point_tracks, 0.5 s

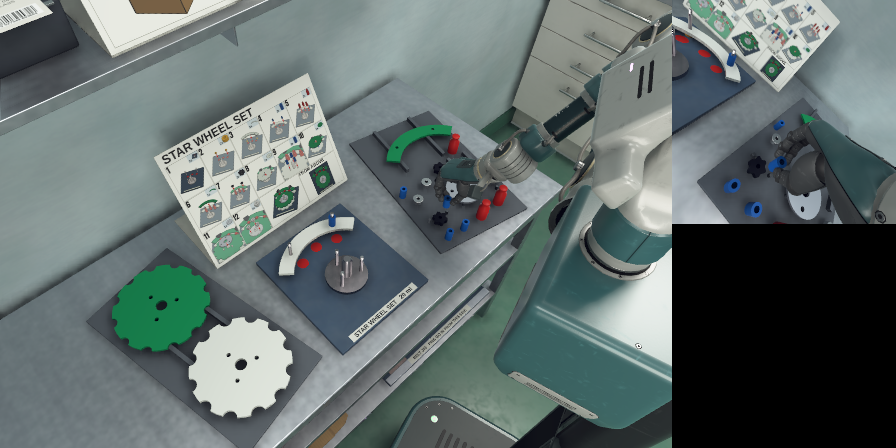R 271 -62 1228, 0 59 81, -74 -55 39, 9, tips 15 35 124, 24 61 125, 6 59 124, -10 41 57, -22 41 51. Base. Camera 1812, 1 -59 -80
0: (458.0, 163.2, 1.131)
1: (453.2, 200.5, 1.222)
2: (443.1, 194.1, 1.234)
3: (0.015, 0.035, 0.124)
4: (0.024, 0.061, 0.125)
5: (0.006, 0.059, 0.124)
6: (-0.010, 0.041, 0.057)
7: (-0.022, 0.041, 0.051)
base: (0.000, 0.000, 0.000)

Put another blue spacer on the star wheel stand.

0: (410.3, 167.3, 1.085)
1: (406.5, 204.3, 1.179)
2: (399.7, 199.6, 1.187)
3: (0.016, 0.045, 0.121)
4: (0.023, 0.054, 0.123)
5: (0.006, 0.056, 0.123)
6: (-0.010, 0.043, 0.055)
7: (-0.021, 0.042, 0.051)
